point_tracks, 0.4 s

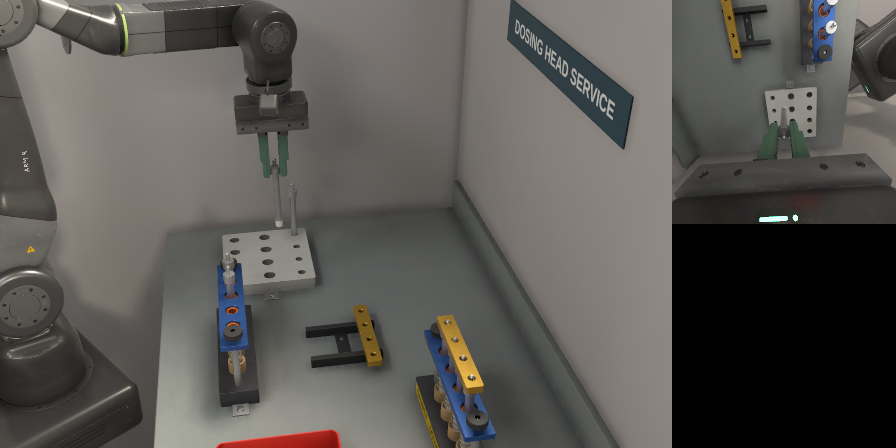R -98 -90 1290, 2 86 52, -99 10 -12, 15. Camera 809, -2 -86 -51
0: (269.1, 97.0, 1.229)
1: (284.8, 166.1, 1.292)
2: (262.8, 168.0, 1.288)

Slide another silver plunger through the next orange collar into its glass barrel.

0: (248.5, 90.2, 1.134)
1: (261.4, 165.7, 1.197)
2: (247.7, 166.9, 1.194)
